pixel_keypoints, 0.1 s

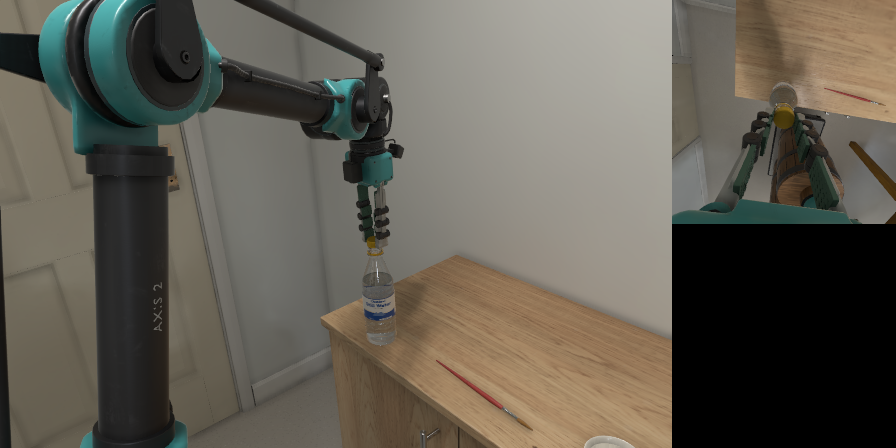R 73 20 968, 10 92 38, 54 27 -80, 30. Camera 623, -9 -92 -37

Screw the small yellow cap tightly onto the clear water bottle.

R532431503534517491541522515
